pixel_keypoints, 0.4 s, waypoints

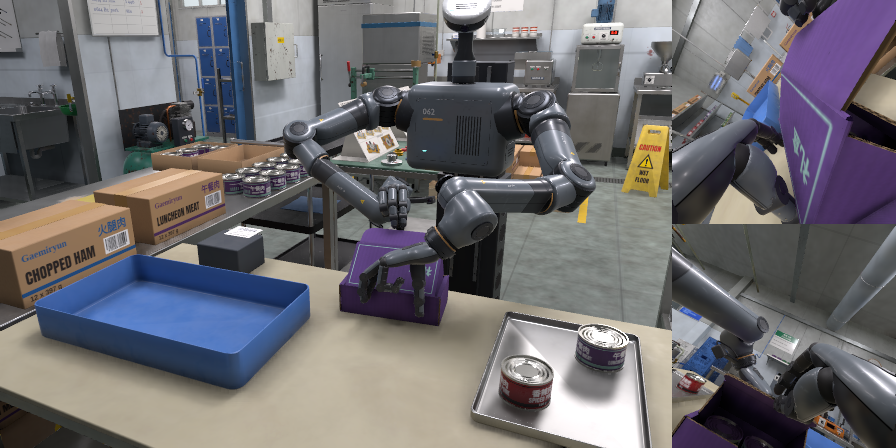R 138 0 1133, -4 77 -64, -20 -64 -75, 0, tips 16 38 124, 24 55 125, 6 55 125, -13 40 65. L 109 149 1009, -21 97 16, 95 24 -22, 90, tips 17 6 124, 28 -100 125, 6 -100 125, -13 -40 67. Base. Camera 1371, -2 -95 -32

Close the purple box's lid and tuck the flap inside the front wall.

R560444495563510497561498493t500501500i500500500m500500500r500500500 L569525500581626501529603499t501499500i500501500m500500500r500500499 B500500499
